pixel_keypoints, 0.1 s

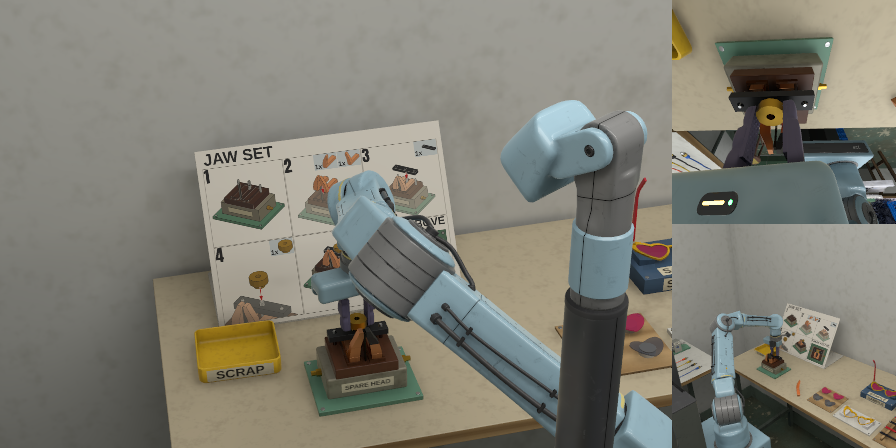R 44 141 1669, 4 87 49, 93 -21 31, 27. Base. Camera 1877, -4 -87 -50

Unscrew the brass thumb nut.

R525534501522638503533632500 B500500500
